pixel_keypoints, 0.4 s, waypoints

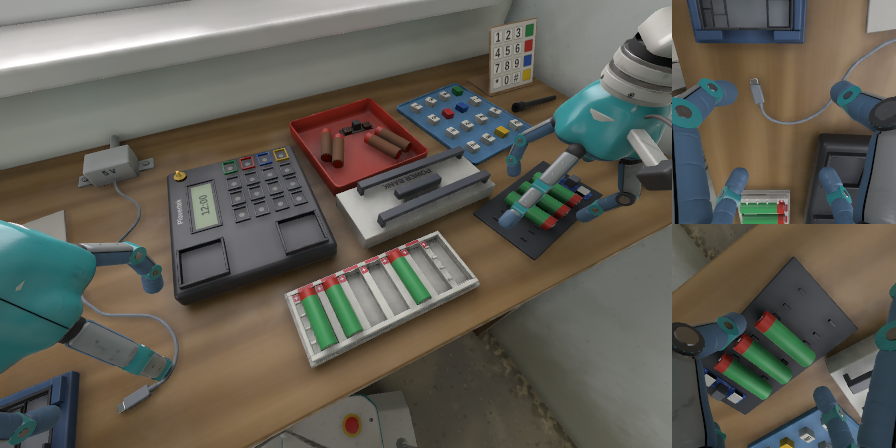R 259 -42 354, 0 59 81, -60 -65 47, 75, tips 0 -45 123, 94 0 110, 0 44 123, -90 0 114. L -182 92 228, -1 60 80, -94 -29 20, 91, tips 0 52 123, 52 0 123, 0 -52 123, -52 0 123. Base. Head -7 53. Camera 312, 0 -60 -80

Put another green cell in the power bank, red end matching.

R763349585730504569665439556t500500500i503500497m500500500r496500496 L120565500213635502328716498t500501500i500500500m500500500r500500500 B500500500
